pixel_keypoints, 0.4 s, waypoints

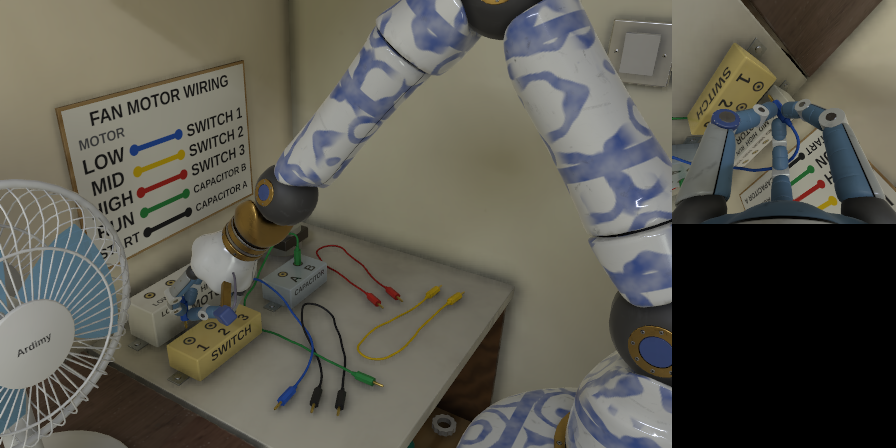R -211 111 837, -61 58 54, -73 -68 -9, 10, tips 0 -17 146, 11 -1 143, -11 -1 143. Base. Camera 586, 0 -89 -45

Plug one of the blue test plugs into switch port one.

R395554510360632509346614510t500501500i479497488m521497488 B500500500
